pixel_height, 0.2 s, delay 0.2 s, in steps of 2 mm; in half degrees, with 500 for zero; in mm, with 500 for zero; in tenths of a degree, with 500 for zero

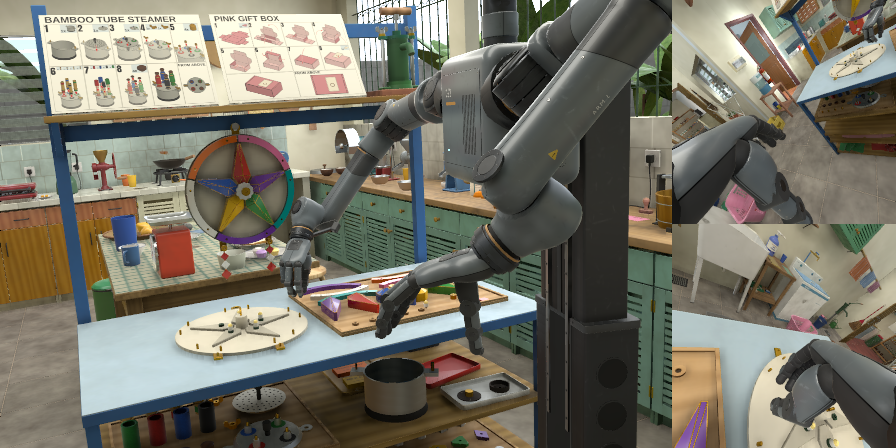R -126 457 1586, -1 100 -2, -37 -2 -93, 19, tips 17 29 123, 25 65 124, 6 65 124, -13 40 66. L 108 298 784, -19 98 8, 91 20 -36, 96, tips 17 13 122, 29 -106 123, 6 -107 125, -18 -107 121. Base. Camera 1381, -1 18 98, 100 7 0

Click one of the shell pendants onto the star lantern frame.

R331284461501464499501t500500500i500500500m500500500r500500500 B500500500
